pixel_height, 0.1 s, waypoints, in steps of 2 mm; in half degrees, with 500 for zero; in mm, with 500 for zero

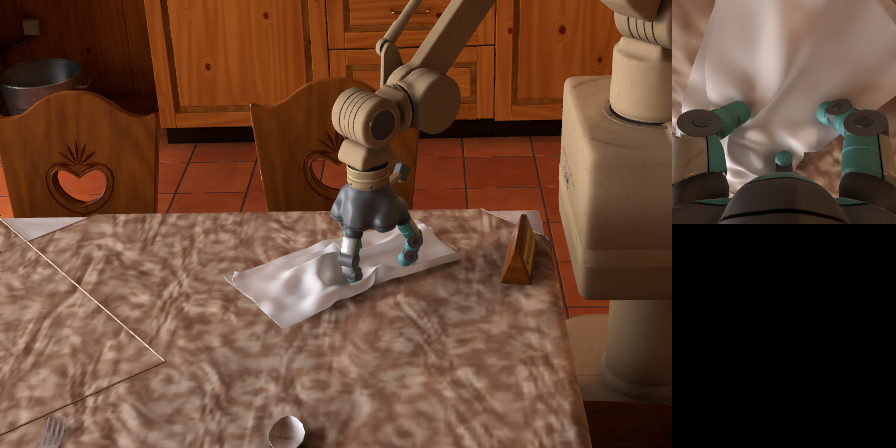R 10 813 1419, 0 100 1, 49 1 -87, 76, tips 0 -49 120, 42 24 119, -42 24 119. Camera 1603, -2 47 88, 100 5 0

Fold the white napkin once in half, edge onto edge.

R371256393500500500505t500498500i503502500m498501500
